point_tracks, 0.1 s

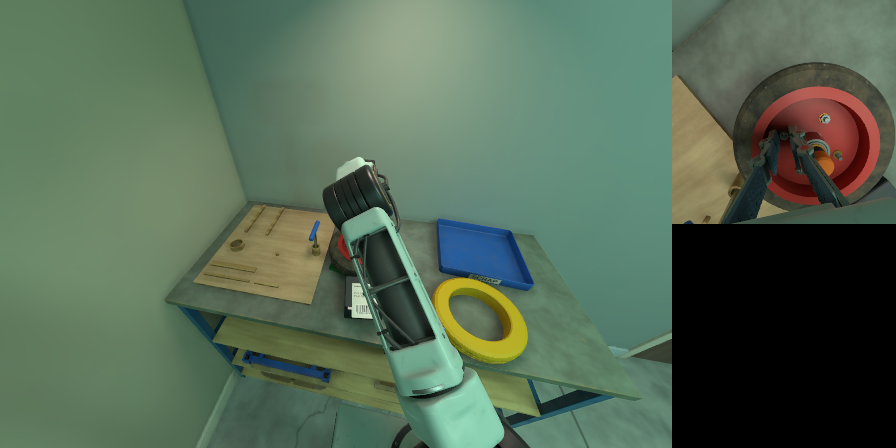R 85 45 874, 0 75 66, 86 34 -39, 18. Base. Camera 1593, 0 -76 -65
0: (358.9, 210.2, 0.795)
1: (352.5, 232.8, 0.881)
2: (361.2, 236.3, 0.866)
base: (0.000, 0.000, 0.000)

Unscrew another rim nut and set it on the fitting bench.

0: (358.8, 210.3, 0.794)
1: (354.0, 231.7, 0.886)
2: (359.8, 237.5, 0.862)
